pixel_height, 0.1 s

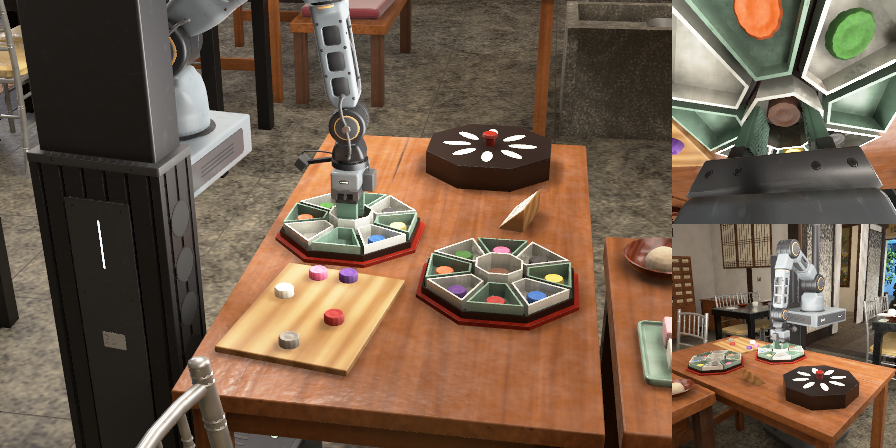R 10 794 1740, 0 100 0, 25 0 97, 44. Base. Camera 834, -1 42 91, 100 2 0

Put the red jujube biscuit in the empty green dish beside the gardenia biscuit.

R350212045 B500500500
